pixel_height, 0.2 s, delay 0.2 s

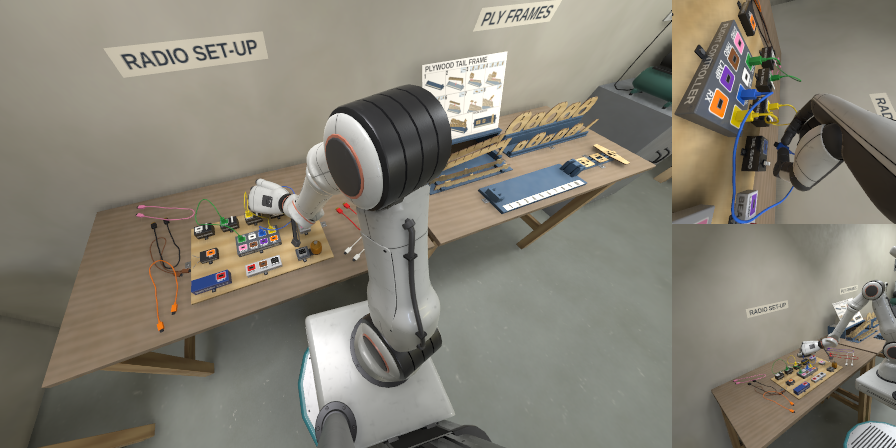R -248 640 567, -12 68 73, -98 -21 2, 0, tips 23 51 155, 26 77 155, 9 64 89, -14 61 79, -32 59 72. Base. Camera 714, 0 81 58, 100 0 0

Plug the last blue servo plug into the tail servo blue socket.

R269201068500500500500t502515492i502488494m500501498r499502498l500501498 B500500500
